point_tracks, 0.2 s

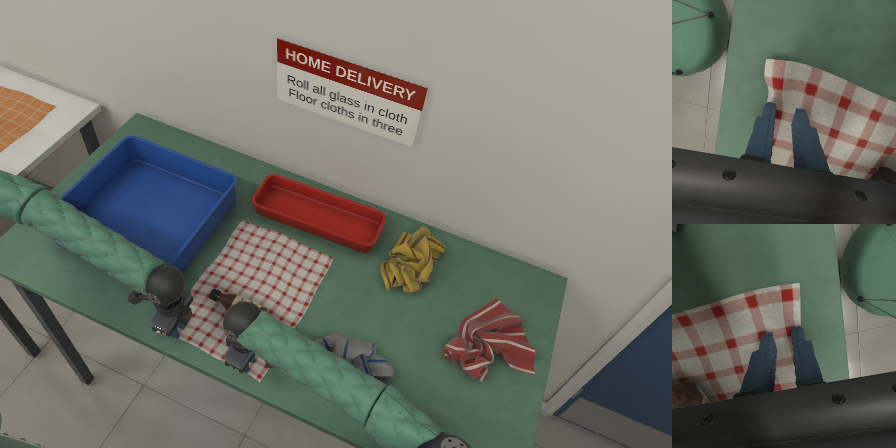R -216 341 1347, -8 62 78, -44 68 -59, 17. L -399 266 1388, -8 63 78, 34 -71 61, 18. Camera 2140, 8 -62 -78
0: (244.6, 339.7, 1.254)
1: (250.9, 356.0, 1.358)
2: (242.8, 368.5, 1.336)
10: (169.6, 304.1, 1.295)
11: (180.7, 322.3, 1.400)
12: (172.9, 334.7, 1.377)

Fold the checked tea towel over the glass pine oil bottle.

0: (245.1, 339.3, 1.256)
1: (250.9, 356.2, 1.359)
2: (243.7, 367.4, 1.340)
10: (170.2, 303.7, 1.297)
11: (180.7, 322.7, 1.400)
12: (174.0, 333.5, 1.380)
